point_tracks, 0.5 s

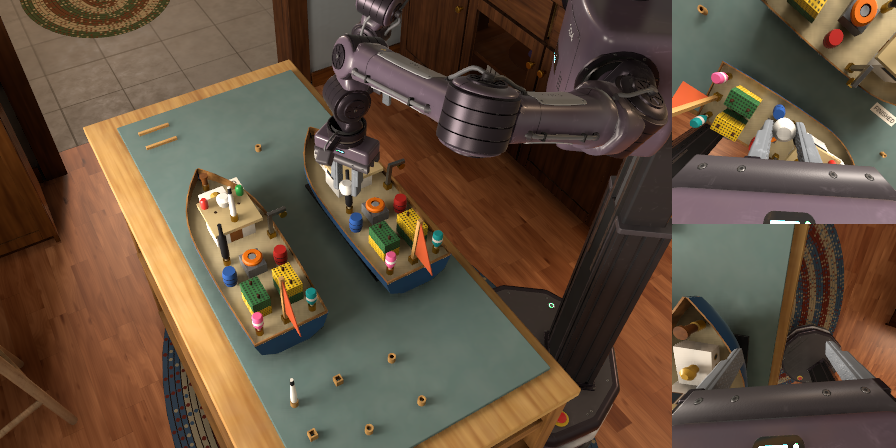R 77 -262 1573, 1 67 75, 72 -53 46, 110. L 21 -74 1290, 2 67 75, -86 -37 35, 29. Base. Camera 1135, -1 -66 -75
0: (369.5, 66.9, 1.484)
1: (348.5, 123.1, 1.544)
2: (387.3, 97.8, 1.603)
10: (345.9, 136.4, 1.201)
11: (335.2, 179.8, 1.299)
12: (357.3, 188.8, 1.282)
base: (0.000, 0.000, 0.000)

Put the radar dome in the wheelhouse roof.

0: (369.6, 66.8, 1.484)
1: (348.6, 122.9, 1.544)
2: (387.4, 97.7, 1.603)
10: (344.5, 92.7, 1.274)
11: (336.2, 137.4, 1.371)
12: (353.7, 144.2, 1.356)
